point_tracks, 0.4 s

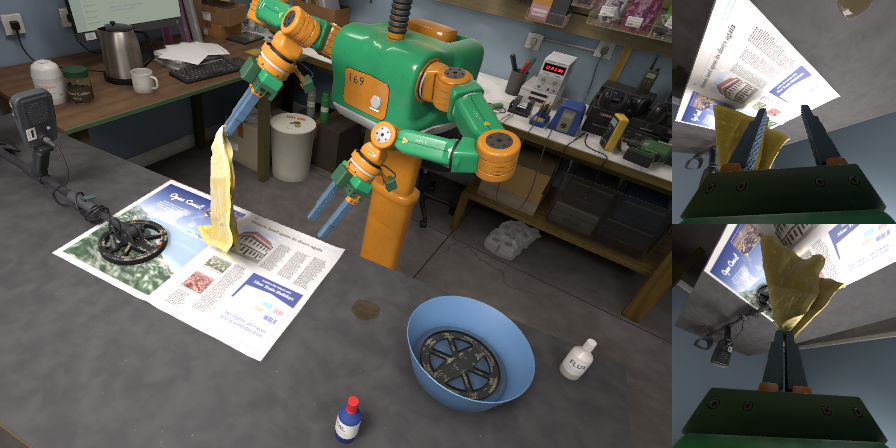R -206 -190 842, -63 68 37, 31 66 -68, 2. L -36 -1 907, -59 73 33, 38 61 -69, 50. Camera 721, 11 -78 -61
0: (264.5, 76.2, 0.797)
1: (228.6, 122.8, 0.850)
2: (230.2, 128.7, 0.834)
10: (352.4, 178.9, 0.868)
11: (323.7, 233.3, 0.883)
12: (312.0, 212.8, 0.931)

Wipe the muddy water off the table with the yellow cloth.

0: (259.9, 63.7, 0.771)
1: (222.6, 113.4, 0.820)
2: (223.3, 117.9, 0.805)
10: (340.7, 174.6, 0.876)
11: (308.1, 225.9, 0.892)
12: (301.3, 206.0, 0.944)
